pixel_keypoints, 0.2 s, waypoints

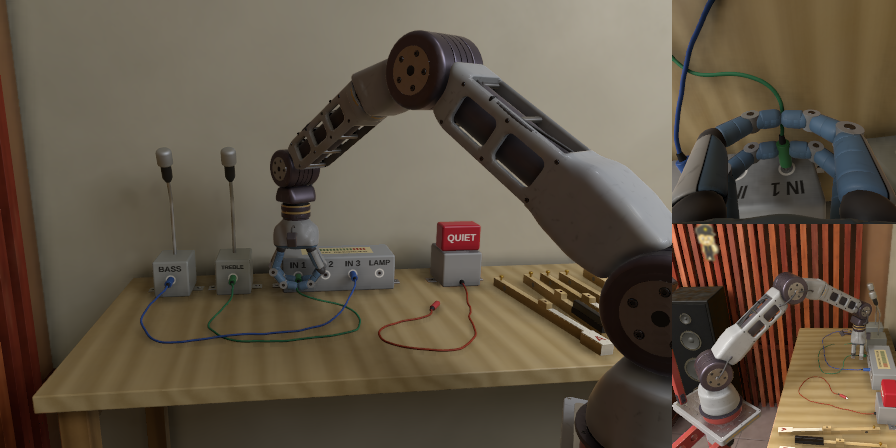R -81 133 1085, 0 98 21, -100 0 1, 0, tips 19 -9 131, 18 5 131, -18 11 129, -18 -13 129. Base. Camera 396, 0 -98 -22

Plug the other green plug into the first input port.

R460509508466591508456591508t499518485i500474477m500475483r500526482 B500500500
